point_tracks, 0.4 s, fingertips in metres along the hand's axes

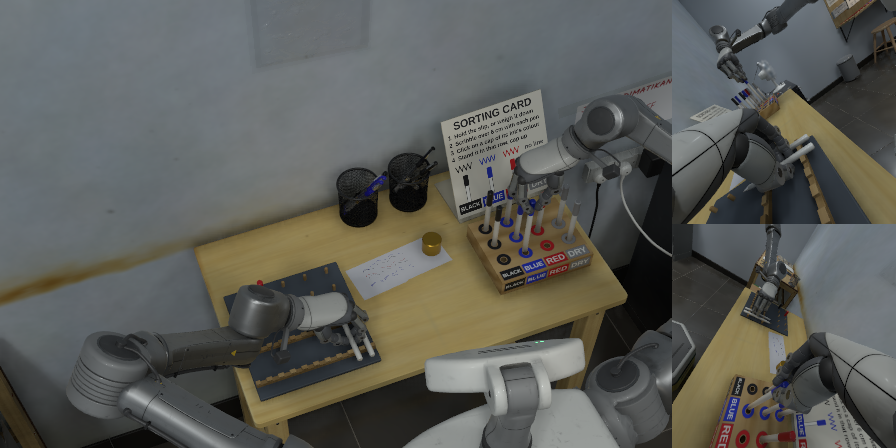R 369 -37 1835, 3 63 77, -100 3 1, 2, tips 17 41 134, 26 58 135, 6 59 135, -11 46 60. L 25 216 1860, 32 51 80, -88 47 5, 6, tips 17 -42 133, 25 -65 135, 7 -64 135, -11 -46 60. Base. Camera 1602, -3 -63 -77
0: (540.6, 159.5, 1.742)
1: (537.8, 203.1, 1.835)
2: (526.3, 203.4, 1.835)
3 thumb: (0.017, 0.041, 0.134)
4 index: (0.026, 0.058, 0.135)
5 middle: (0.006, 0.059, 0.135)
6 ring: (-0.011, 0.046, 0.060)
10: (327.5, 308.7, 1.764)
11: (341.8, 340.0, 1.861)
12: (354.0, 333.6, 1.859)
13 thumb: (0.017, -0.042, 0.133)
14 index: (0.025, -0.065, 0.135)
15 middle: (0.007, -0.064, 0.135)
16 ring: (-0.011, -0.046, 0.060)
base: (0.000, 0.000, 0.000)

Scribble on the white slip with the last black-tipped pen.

0: (542.5, 158.6, 1.745)
1: (539.3, 202.1, 1.838)
2: (528.6, 202.4, 1.838)
3 thumb: (0.015, 0.050, 0.131)
4 index: (0.025, 0.055, 0.134)
5 middle: (0.006, 0.052, 0.131)
6 ring: (-0.011, 0.045, 0.061)
10: (327.7, 309.4, 1.767)
11: (342.0, 340.8, 1.863)
12: (354.1, 334.5, 1.862)
13 thumb: (0.015, -0.042, 0.132)
14 index: (0.026, -0.064, 0.134)
15 middle: (0.007, -0.061, 0.134)
16 ring: (-0.011, -0.046, 0.062)
